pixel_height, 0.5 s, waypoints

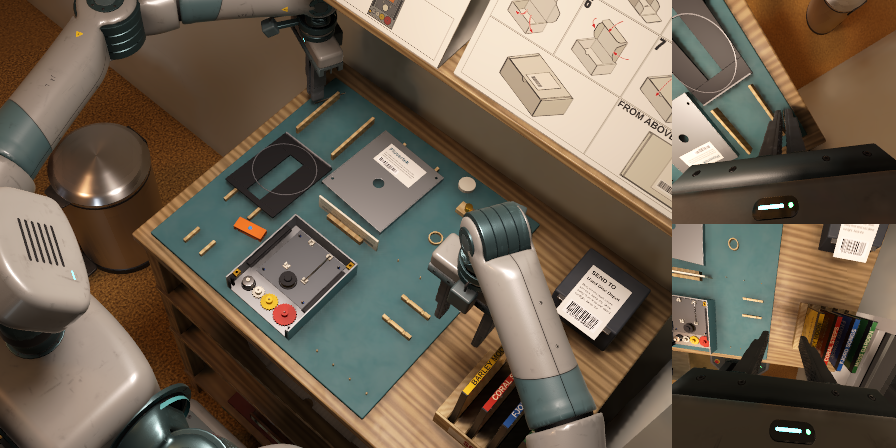R 218 1146 511, 0 100 0, 75 0 -66, 56. L 0 1284 1055, 0 100 0, -42 0 91, 7. Base. Camera 1331, 3 86 51, 100 -3 0

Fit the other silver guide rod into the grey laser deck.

R460322185 L314092040500500499501 B500500500
